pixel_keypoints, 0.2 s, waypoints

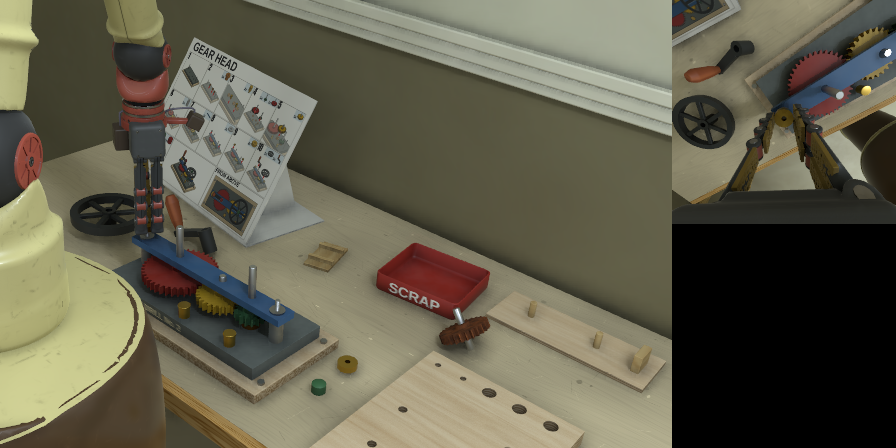R -312 -13 1399, -8 87 48, 34 48 -81, 30. Base. Camera 823, 8 -87 -48

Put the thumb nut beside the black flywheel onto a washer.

R309392502309481499314499504 B500500500
